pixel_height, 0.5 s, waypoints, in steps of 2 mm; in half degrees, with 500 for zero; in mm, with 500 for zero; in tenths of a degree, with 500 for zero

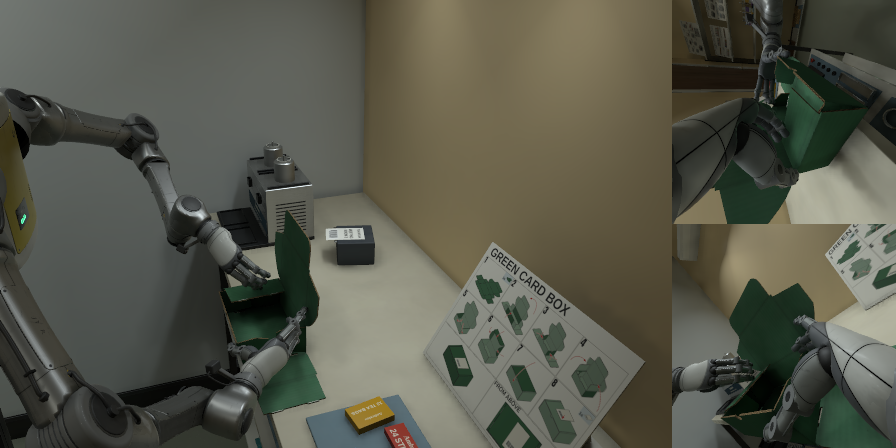R -173 751 1019, -31 9 95, 91 -25 33, 104, tips 8 -18 128, 36 157 101, 8 119 131, -5 122 127. L -204 729 1214, 70 67 25, -33 1 94, 52, tips 13 -17 134, 25 -84 135, 7 -85 135, -12 -85 132. Base. Camera 1651, 0 43 90, 100 1 0

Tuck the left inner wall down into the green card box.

R259331447498499504500t500500500i486490511m499498499r498498501 L255276460501500500501t500500500i501499501m500500500r500500500 B500500500
